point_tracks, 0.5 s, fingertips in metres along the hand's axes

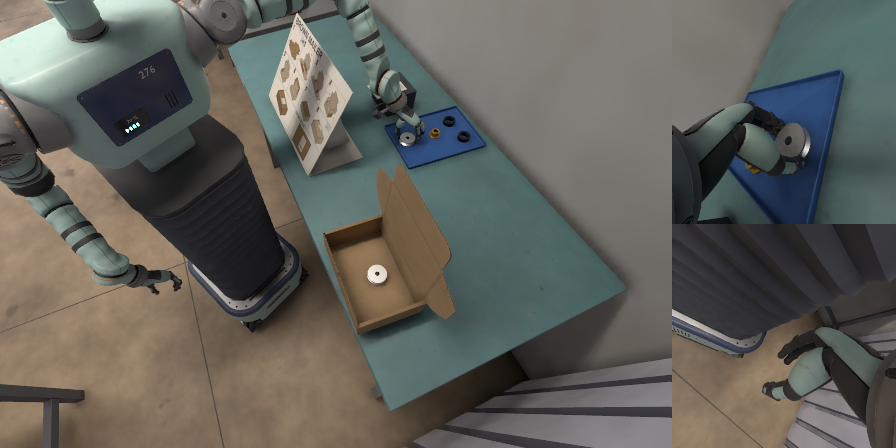R -541 207 1026, -14 69 71, 88 -24 41, 39, tips 13 13 105, 18 65 106, 4 65 106. L 235 -288 1071, 3 50 86, -95 -25 18, 42, tips 14 -15 104, 17 -72 107, 3 -67 106. Base. Camera 1589, -3 -50 -87
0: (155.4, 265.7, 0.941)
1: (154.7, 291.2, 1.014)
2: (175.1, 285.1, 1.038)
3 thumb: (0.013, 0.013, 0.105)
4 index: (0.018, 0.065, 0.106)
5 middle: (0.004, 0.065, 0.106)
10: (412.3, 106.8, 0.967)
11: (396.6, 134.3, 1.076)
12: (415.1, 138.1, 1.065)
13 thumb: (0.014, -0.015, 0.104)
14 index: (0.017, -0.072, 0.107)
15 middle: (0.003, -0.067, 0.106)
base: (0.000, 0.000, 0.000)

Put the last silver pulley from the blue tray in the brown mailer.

3 thumb: (0.012, 0.013, 0.105)
10: (414.4, 90.8, 0.899)
11: (399.8, 122.1, 1.008)
12: (414.7, 125.6, 0.998)
13 thumb: (0.013, -0.030, 0.101)
14 index: (0.017, -0.069, 0.108)
15 middle: (0.004, -0.054, 0.103)
